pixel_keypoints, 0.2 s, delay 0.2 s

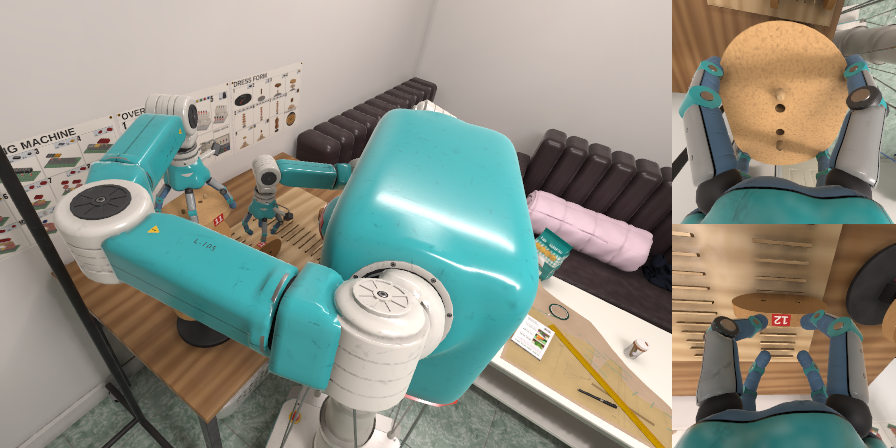R -224 22 1084, -18 76 62, -95 2 -30, 51, tips 0 -32 123, 32 0 123, 0 32 123, -32 0 123. L -300 -30 763, -7 75 66, 95 -15 28, 126, tips 0 76 120, 75 0 120, 0 -72 122, -69 0 124. Base. Camera 917, 13 -75 -65

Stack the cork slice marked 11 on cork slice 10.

R425468509438514508412515510i500500500m500501500r500500500 L351430525392497516324500526t499451504i444506502m496559499r568506492 B500500500
